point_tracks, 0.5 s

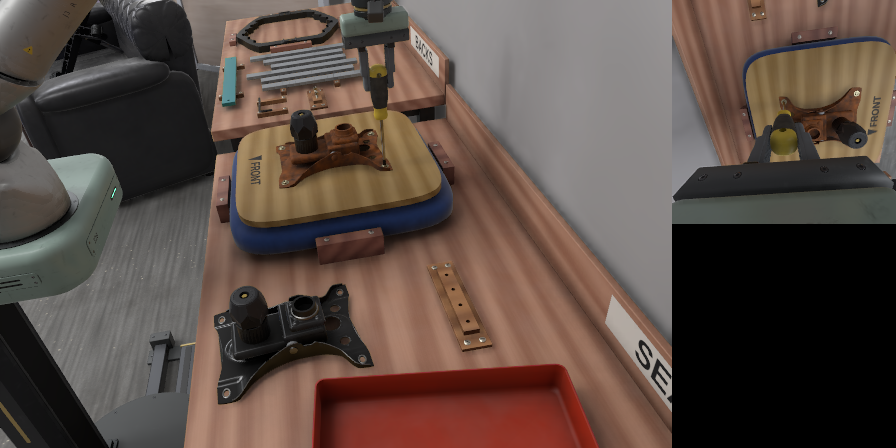R 77 -257 978, 12 81 58, -99 15 -1, 31. Base. Camera 624, -11 -81 -58
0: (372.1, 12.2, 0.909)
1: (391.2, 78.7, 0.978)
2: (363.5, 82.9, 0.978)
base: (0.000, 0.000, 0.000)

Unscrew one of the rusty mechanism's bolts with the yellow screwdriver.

0: (371.3, 13.2, 0.908)
1: (379.6, 77.3, 0.993)
2: (372.7, 86.2, 0.962)
